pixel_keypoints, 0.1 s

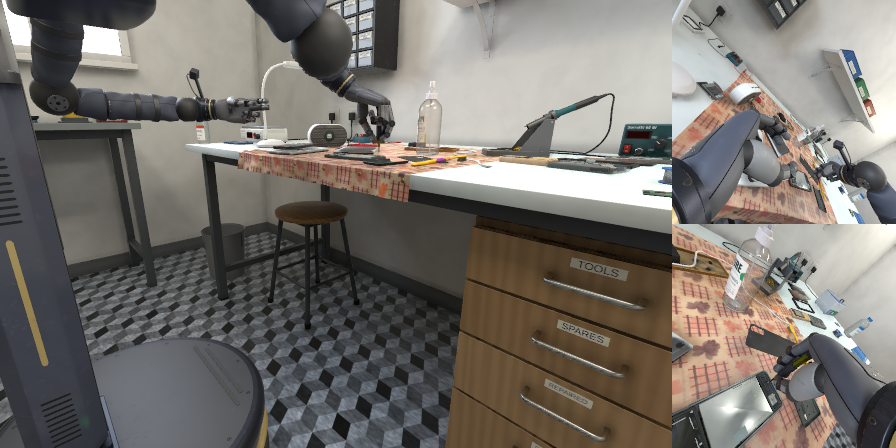R 106 -219 861, 18 94 30, 98 -15 -13, 3, tips 16 37 123, 25 55 125, 7 55 125, -10 40 62, -21 39 56. L -229 -357 1012, 85 15 -50, -53 25 -81, 35, tips 15 -22 124, 24 -72 125, 6 -72 125, -10 -40 66, -22 -39 59. Base. Camera 856, 0 -96 -29

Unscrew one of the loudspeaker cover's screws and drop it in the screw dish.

R534301500537376500544374502t502516494i497490496m499491496r500500497l500501499 L395322501418320504428321497t500500500i500500500m500500500r500500500l500500499 B500500500
